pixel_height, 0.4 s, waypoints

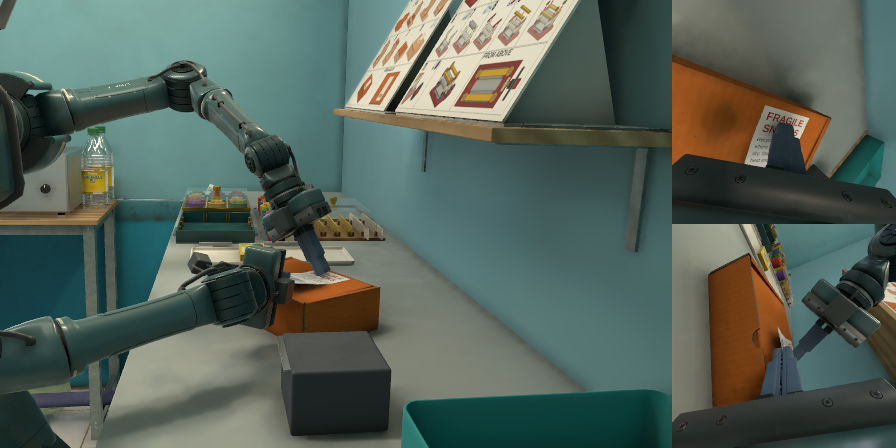R -75 278 968, 24 15 96, 14 -98 12, 0. L -15 275 1035, 47 84 -26, 67 -53 -52, 0. Base. Camera 361, 1 19 98, 100 -4 0

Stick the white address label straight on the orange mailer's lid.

R280278083500500500510 L320269081501500501500 B500500500
